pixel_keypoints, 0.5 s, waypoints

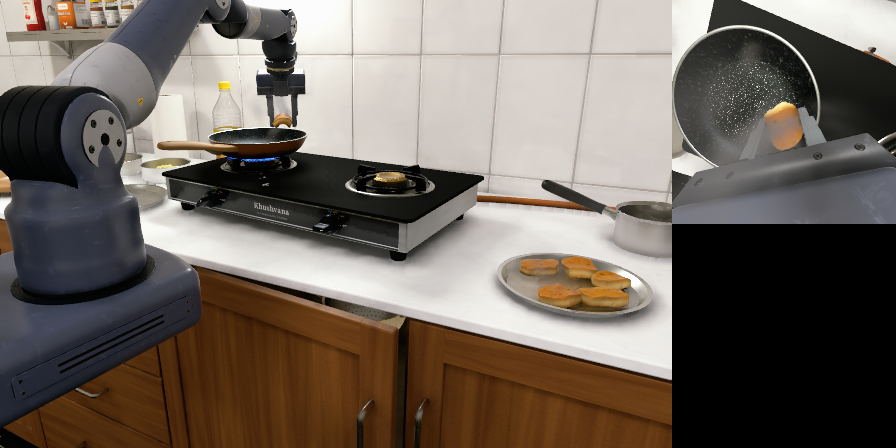R -128 -249 1263, 0 84 55, 100 -4 6, 42. Base. Camera 1242, -1 -95 -33

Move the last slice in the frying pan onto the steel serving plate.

R480275413471355423495355413 B500500500
